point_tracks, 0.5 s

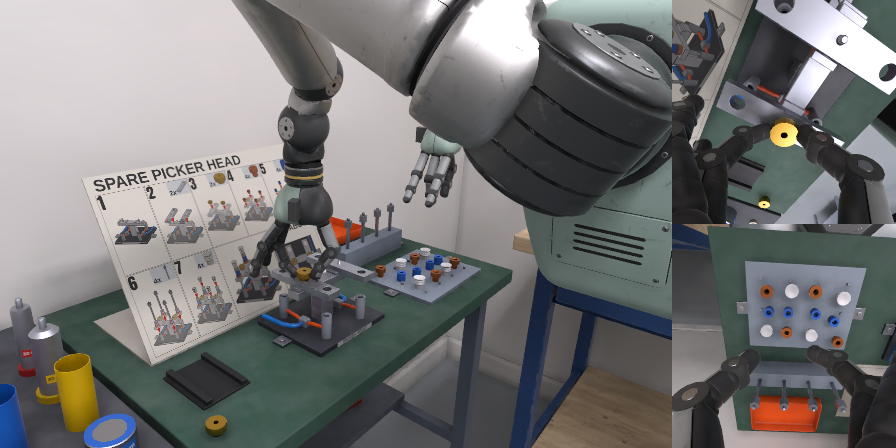R 211 -63 1058, -2 94 34, -55 27 -79, 42, tips 0 -32 145, 23 102 130, 0 29 146, -23 102 130. L -52 74 838, -2 94 33, 96 11 -25, 19, tips 0 20 144, 23 -77 145, 0 -17 146, -23 -78 145. Base. Camera 463, 2 -94 -33
0: (442.8, 134.3, 1.017)
1: (443.4, 189.2, 1.082)
2: (431.4, 195.9, 1.033)
3: (0.000, -0.032, 0.145)
4: (0.023, 0.102, 0.130)
5: (0.000, 0.029, 0.146)
6: (-0.023, 0.102, 0.130)
10: (303.0, 198.2, 0.798)
11: (314.5, 270.1, 0.834)
12: (291.9, 267.0, 0.843)
13: (0.000, 0.020, 0.144)
14: (0.023, -0.077, 0.145)
15: (0.000, -0.017, 0.146)
16: (-0.023, -0.078, 0.145)
base: (0.000, 0.000, 0.000)

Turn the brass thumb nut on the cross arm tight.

0: (442.8, 134.2, 1.017)
1: (443.5, 189.1, 1.082)
2: (431.5, 195.9, 1.033)
3: (0.000, -0.031, 0.144)
4: (0.023, 0.103, 0.129)
5: (0.000, 0.028, 0.147)
6: (-0.023, 0.103, 0.129)
10: (303.4, 198.0, 0.798)
11: (310.6, 270.0, 0.833)
12: (296.0, 267.0, 0.843)
13: (0.000, 0.021, 0.144)
15: (0.000, -0.017, 0.147)
16: (-0.023, -0.077, 0.145)
